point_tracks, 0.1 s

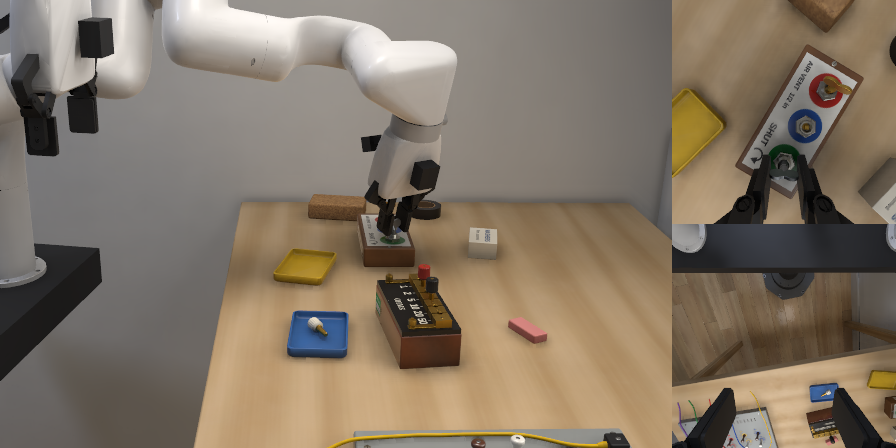R -286 -97 921, -2 94 34, 15 -33 93, 89. L 93 -12 1372, -16 84 53, 84 -17 52, 26. Camera 520, 2 -94 -34
0: (52.4, 14.6, 0.881)
1: (38.9, 143.8, 0.870)
2: (84.6, 119.7, 0.972)
10: (409.4, 148.1, 1.308)
11: (405.7, 213.1, 1.384)
12: (382.1, 218.0, 1.360)

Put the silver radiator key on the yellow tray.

0: (52.3, 14.4, 0.881)
1: (38.8, 143.5, 0.870)
2: (84.5, 119.5, 0.972)
10: (410.6, 142.8, 1.306)
11: (405.5, 208.5, 1.380)
12: (385.0, 212.6, 1.359)
